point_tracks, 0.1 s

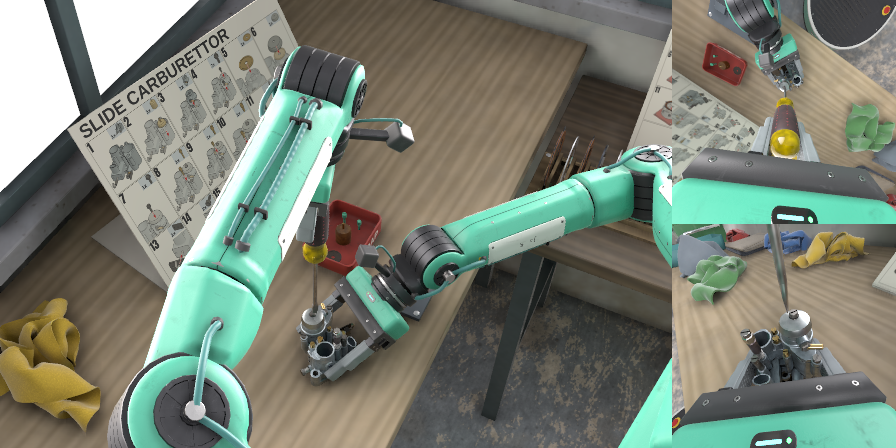R -23 180 1207, -76 64 8, -49 -66 57, 75. L -34 -5 1015, -9 64 76, -13 75 -65, 31. Base. Camera 1053, -1 -65 -76
0: (383.5, 295.4, 1.197)
1: (335.5, 373.7, 1.179)
2: (303.5, 324.3, 1.234)
10: (314.5, 147.7, 0.923)
11: (303.8, 234.6, 0.998)
12: (310.0, 203.2, 1.031)
base: (0.000, 0.000, 0.000)

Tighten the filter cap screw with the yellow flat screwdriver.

0: (383.5, 295.8, 1.197)
1: (333.6, 371.3, 1.183)
2: (304.9, 326.8, 1.231)
10: (314.4, 144.5, 0.927)
11: (309.3, 225.0, 1.008)
12: (304.3, 213.2, 1.020)
